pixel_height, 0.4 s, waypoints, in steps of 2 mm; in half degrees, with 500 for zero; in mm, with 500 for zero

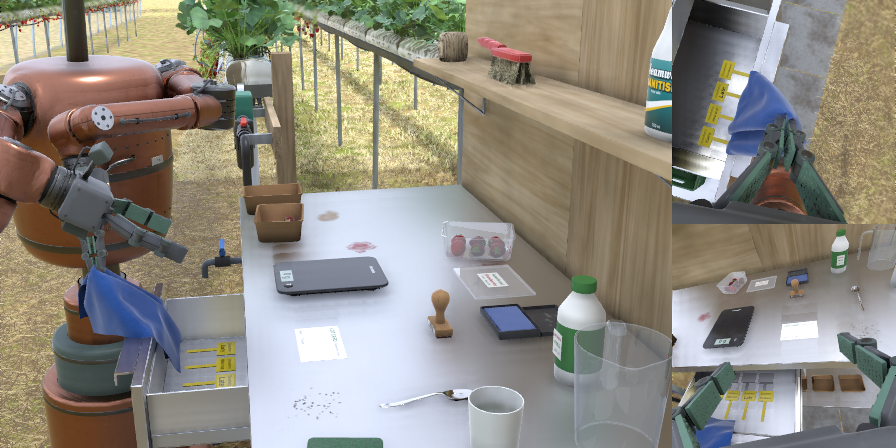R -260 383 1161, 79 53 30, 35 1 -94, 138. L -478 515 1428, 16 93 -32, -98 11 -15, 2. Camera 1484, -1 30 95, 100 2 0

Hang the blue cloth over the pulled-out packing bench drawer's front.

R175240550 L086308439503498490503
